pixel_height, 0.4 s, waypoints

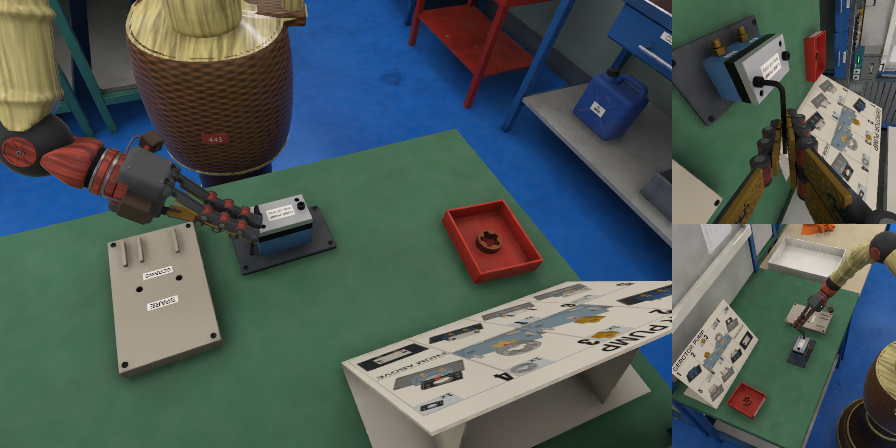R -105 499 360, 87 49 -8, 49 -87 2, 5. Base. Camera 619, 4 80 60, 100 -5 0

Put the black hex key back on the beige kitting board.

R246228120500495500495 B500500500
